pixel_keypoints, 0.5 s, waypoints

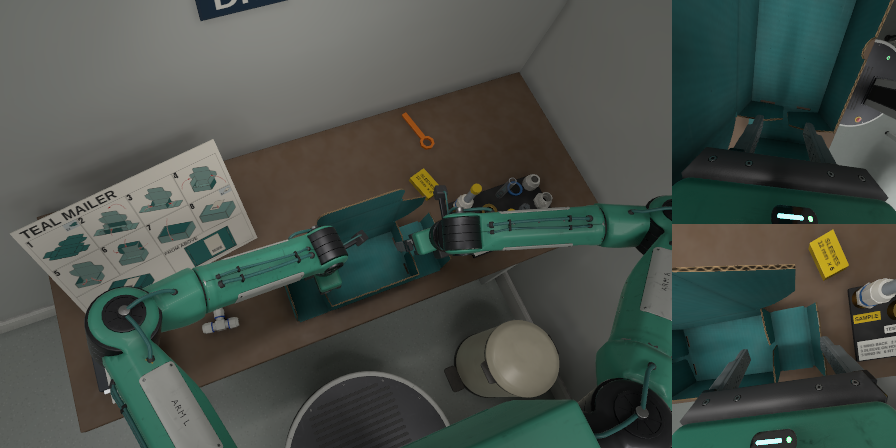R 201 35 1127, -19 8 98, 93 -31 21, 103. L -37 120 1108, -8 34 94, 36 88 -29, 59. Base. Camera 1163, 8 -34 -94

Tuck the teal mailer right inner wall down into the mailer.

R601504567561542552607519557 L486558507489605505476554507 B500500500
